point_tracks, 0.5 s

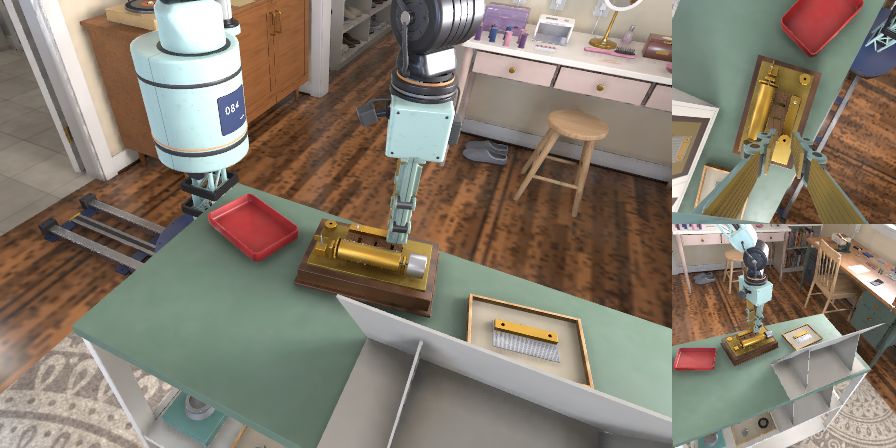R 108 0 742, -4 76 65, 13 -64 76, 29. Base. Camera 576, 4 -76 -65
0: (408.1, 163.8, 0.665)
1: (397.2, 232.2, 0.724)
2: (397.7, 214.2, 0.761)
base: (0.000, 0.000, 0.000)

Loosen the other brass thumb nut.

0: (408.2, 163.6, 0.665)
1: (386.7, 227.8, 0.731)
2: (407.6, 217.7, 0.754)
